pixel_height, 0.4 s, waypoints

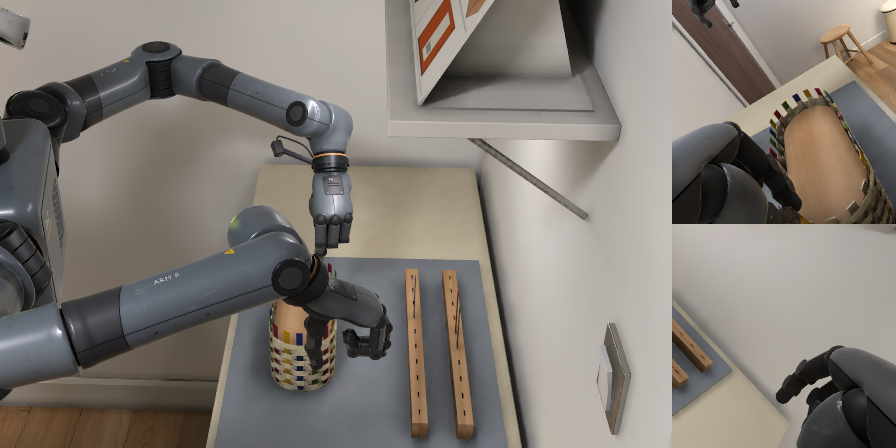R 22 829 984, 0 100 0, 99 0 17, 45, tips 17 5 123, 27 88 125, 6 44 74, -13 40 67. L -18 988 1451, -6 99 -10, -18 9 98, 0, tips 16 -42 123, 24 -53 124, 6 -45 63, -14 -42 57. Base. Camera 1134, 0 54 84, 100 0 0

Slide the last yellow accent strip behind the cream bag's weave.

R349355305500500500499t500500500i500500500m500500500r500500500 L322258129500499500500t500506500i500495500m500500501r500500501 B500500500
